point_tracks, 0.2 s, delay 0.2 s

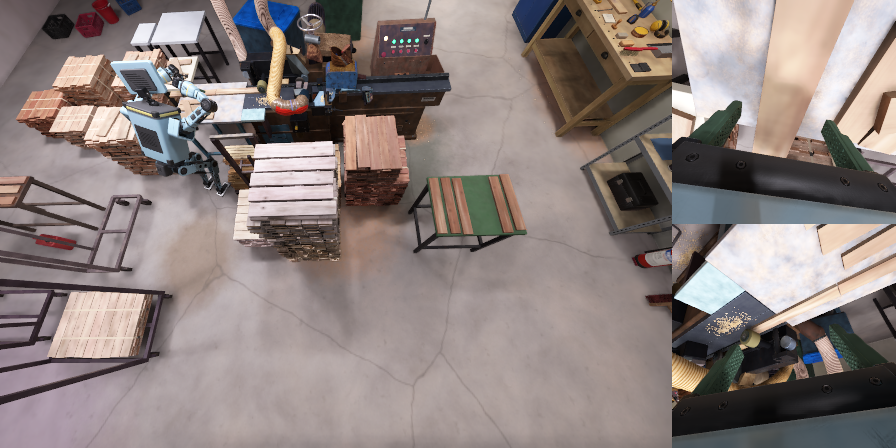R -1248 -1216 2033, 27 -27 92, -93 -33 17, 110. L -1656 -1484 2449, -11 35 93, 3 94 -35, 102. Base. Camera 1797, -4 -34 -94
0: (185.9, 85.2, 1.922)
1: (203.5, 90.7, 2.022)
2: (191.7, 87.5, 2.044)
10: (177.5, 76.8, 2.337)
11: (182.3, 91.4, 2.428)
12: (184.6, 83.3, 2.470)
base: (0.000, 0.000, 0.000)

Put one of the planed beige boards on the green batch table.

10: (182.9, 80.4, 2.373)
11: (189.2, 94.6, 2.465)
12: (191.4, 86.5, 2.507)
